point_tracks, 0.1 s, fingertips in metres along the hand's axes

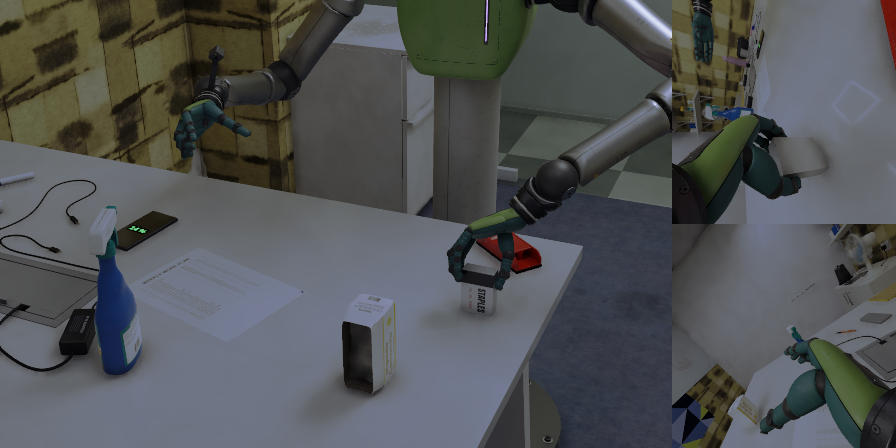R -220 -165 1856, 60 51 -62, -78 18 -60, 96, tips 15 -12 123, 21 106 124, 4 106 125, -13 107 122, -28 104 102. L 256 98 1774, -21 98 -4, 90 18 -39, 56, tips 15 -10 124, 21 -81 125, 4 -81 125, -12 -76 122, -28 -78 109. Camera 984, -4 -89 -46
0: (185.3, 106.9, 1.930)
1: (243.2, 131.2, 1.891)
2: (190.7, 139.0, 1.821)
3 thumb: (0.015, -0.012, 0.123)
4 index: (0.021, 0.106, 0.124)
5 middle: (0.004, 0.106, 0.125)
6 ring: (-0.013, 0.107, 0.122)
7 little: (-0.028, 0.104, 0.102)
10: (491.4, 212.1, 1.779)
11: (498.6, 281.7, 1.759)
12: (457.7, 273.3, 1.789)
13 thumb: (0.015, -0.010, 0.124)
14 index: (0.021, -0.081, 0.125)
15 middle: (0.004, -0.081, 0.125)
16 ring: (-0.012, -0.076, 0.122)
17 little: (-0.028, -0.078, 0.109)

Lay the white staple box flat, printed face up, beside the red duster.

0: (185.3, 106.8, 1.930)
1: (243.3, 131.2, 1.891)
2: (190.8, 138.9, 1.821)
10: (494.7, 209.2, 1.795)
11: (497.7, 277.3, 1.776)
12: (465.0, 270.7, 1.800)
13 thumb: (0.015, -0.016, 0.124)
14 index: (0.021, -0.078, 0.125)
15 middle: (0.004, -0.079, 0.125)
